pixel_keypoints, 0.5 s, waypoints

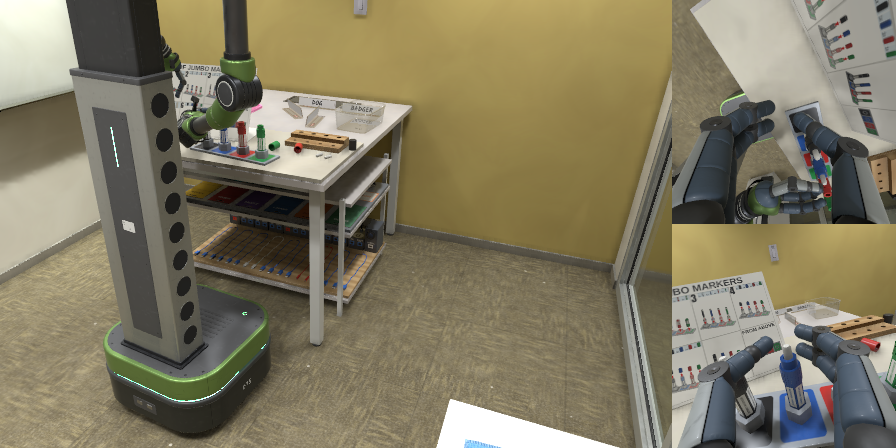R -431 -410 1934, 53 -40 75, 85 33 -42, 23, tips 0 -21 145, 12 20 147, -12 20 147. L -618 -489 2006, -2 89 45, 79 -26 55, 20, tips 0 19 145, 12 -18 147, -12 -18 147. Base. Camera 1437, 2 -89 -45

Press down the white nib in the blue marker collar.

R360337497378323498389329496t500500500i500499500m500500500 L335257498346305500333308497t500501500i500500500m500500500 B500499500
